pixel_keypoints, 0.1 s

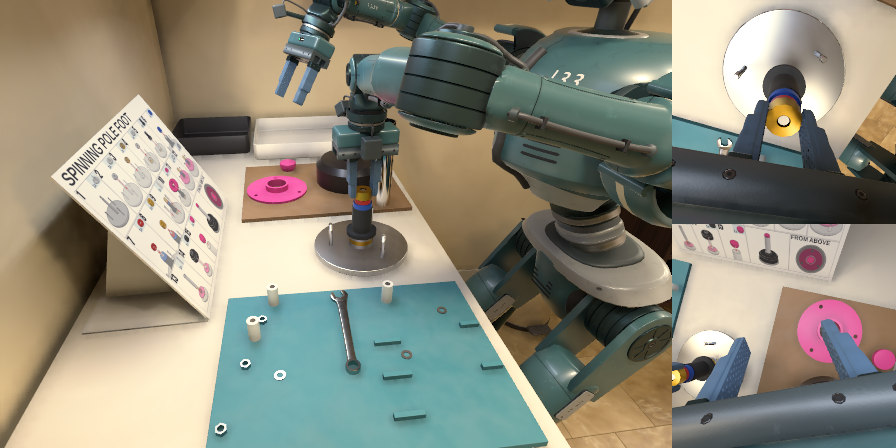R -97 -272 859, -42 88 20, -56 -43 71, 71. L 51 -65 772, -1 85 52, 97 -12 21, 31. Base. Camera 477, 0 -86 -52

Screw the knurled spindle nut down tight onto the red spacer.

R477223500 L529354500530447489520445509
